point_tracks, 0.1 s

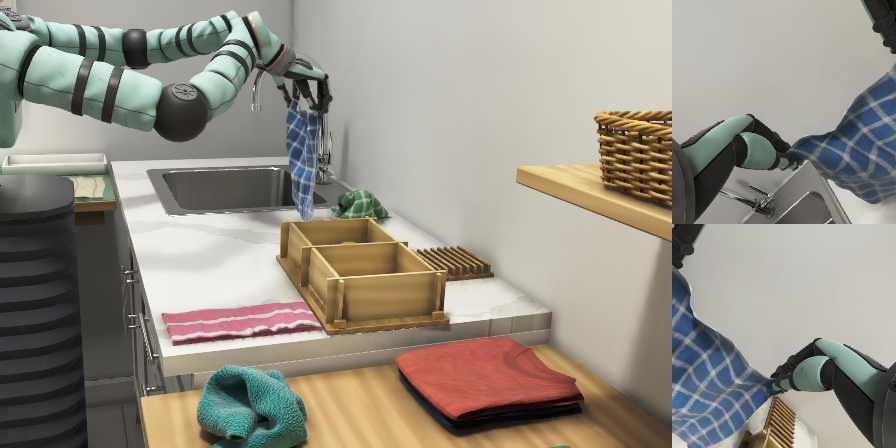R -35 -222 1447, 21 91 35, 92 -31 25, 0, tips 13 37 105, 19 45 106, 3 40 106. L -98 -272 1614, 21 91 35, -92 31 -25, 0, tips 12 -34 106, 17 -44 106, 4 -42 105. Base. Camera 443, 3 -96 -27
0: (303.3, 51.4, 1.405)
1: (312.5, 112.7, 1.444)
2: (321.8, 110.0, 1.449)
3: (0.013, 0.037, 0.105)
4: (0.019, 0.045, 0.106)
5: (0.003, 0.040, 0.106)
10: (277.9, 46.7, 1.572)
11: (286.5, 101.8, 1.611)
12: (294.9, 99.4, 1.616)
13: (0.012, -0.034, 0.106)
14: (0.017, -0.044, 0.106)
15: (0.004, -0.042, 0.105)
base: (0.000, 0.000, 0.000)

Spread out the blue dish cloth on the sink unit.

0: (304.1, 63.4, 1.413)
1: (313.3, 124.0, 1.452)
2: (322.5, 121.3, 1.457)
3: (0.014, 0.052, 0.101)
4: (0.017, 0.036, 0.103)
5: (0.004, 0.035, 0.103)
10: (278.4, 57.8, 1.584)
11: (286.9, 112.3, 1.623)
12: (295.3, 109.9, 1.628)
13: (0.014, -0.051, 0.100)
14: (0.016, -0.033, 0.101)
15: (0.004, -0.038, 0.103)
